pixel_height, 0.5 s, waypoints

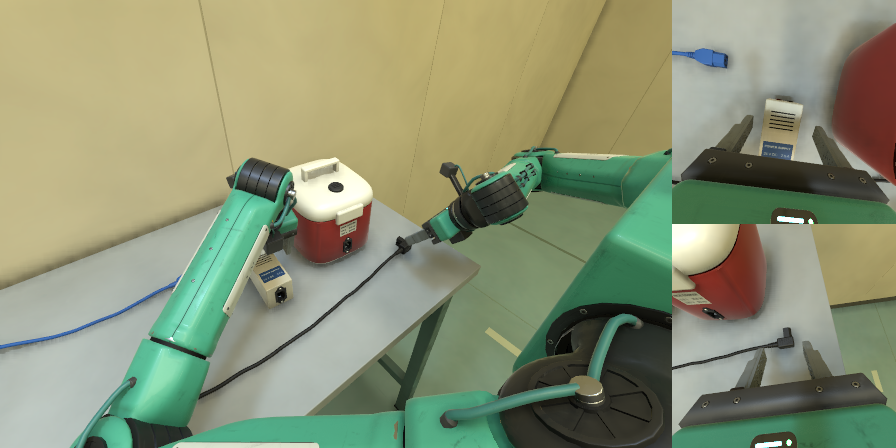R 201 479 557, -42 79 45, 74 0 68, 54. L -133 478 475, -14 97 22, 84 0 54, 88. Camera 555, 2 63 77, 100 -2 0

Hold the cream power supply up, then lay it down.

R409243028499501499500 L265272026501498501500
